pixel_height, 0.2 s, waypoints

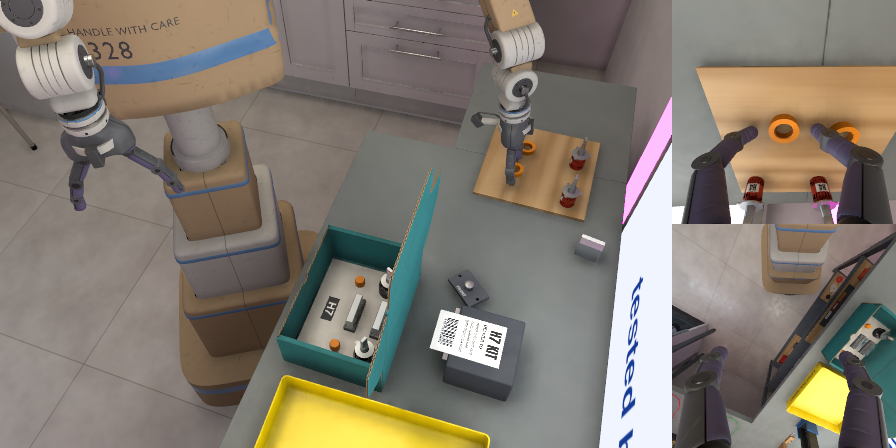R -360 647 554, 0 100 0, 99 0 17, 126, tips 0 -74 146, 0 74 147. L 318 960 847, 16 98 -6, 35 0 94, 61, tips 0 39 146, 0 -38 146. Base. Camera 985, -6 80 60, 100 7 0

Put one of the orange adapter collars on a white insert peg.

R127193338500500500500 L514166025500500501485t500491500i500507500 B500500500
